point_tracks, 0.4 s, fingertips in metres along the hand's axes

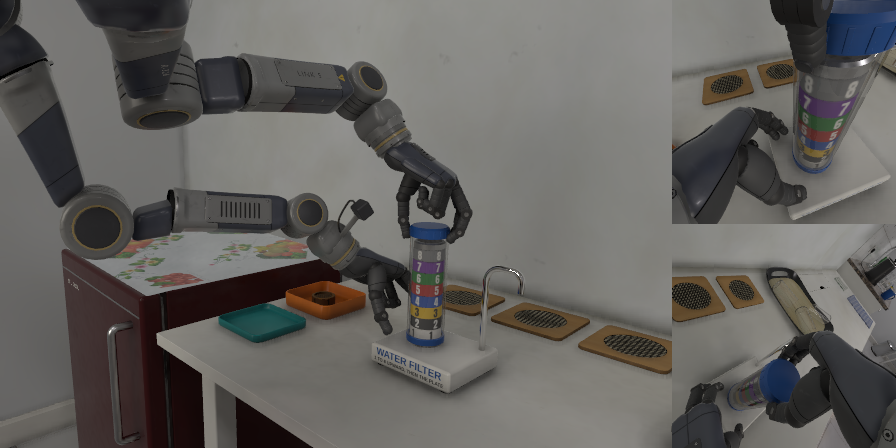R 143 11 843, -1 98 20, 94 7 -32, 52, tips 13 13 124, 25 80 125, 6 80 125, -10 41 56, -22 42 51. L 112 156 902, 36 91 -23, -73 12 -67, 73, tips 15 -3 124, 24 -90 126, 6 -91 125, -10 -40 66, -22 -39 60. Base. Camera 388, 1 -98 -19
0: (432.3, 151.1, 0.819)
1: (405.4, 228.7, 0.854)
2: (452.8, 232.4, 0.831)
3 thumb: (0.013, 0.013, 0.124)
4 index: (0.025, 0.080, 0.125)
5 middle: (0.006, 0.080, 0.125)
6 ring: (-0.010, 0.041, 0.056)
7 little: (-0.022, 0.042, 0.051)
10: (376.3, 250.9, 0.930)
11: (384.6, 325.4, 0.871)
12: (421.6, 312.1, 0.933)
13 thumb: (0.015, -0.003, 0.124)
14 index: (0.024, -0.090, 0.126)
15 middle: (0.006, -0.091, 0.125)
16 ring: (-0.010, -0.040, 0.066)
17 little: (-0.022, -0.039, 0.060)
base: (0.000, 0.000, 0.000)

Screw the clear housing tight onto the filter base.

0: (433.2, 151.0, 0.820)
1: (409.9, 226.9, 0.867)
2: (450.2, 234.0, 0.819)
3 thumb: (0.014, 0.012, 0.124)
4 index: (0.024, 0.082, 0.125)
5 middle: (0.006, 0.081, 0.125)
7 little: (-0.021, 0.042, 0.051)
10: (376.4, 251.0, 0.930)
11: (384.7, 325.5, 0.871)
12: (421.7, 312.3, 0.933)
13 thumb: (0.015, -0.002, 0.124)
14 index: (0.023, -0.090, 0.126)
17 little: (-0.021, -0.039, 0.059)
